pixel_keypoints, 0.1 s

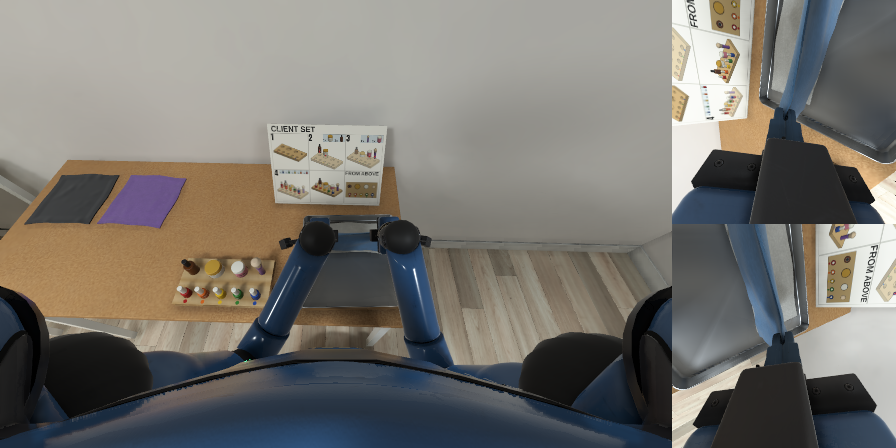R 135 30 760, -1 1 100, -2 -100 1, 5. L -41 32 759, -1 1 100, 2 100 -1, 5. Base. Head 0 58. Camera 827, 0 -53 -85

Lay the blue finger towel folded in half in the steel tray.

R551524512543524511544516510 L483526513485525511485517511 B500500500 E500500
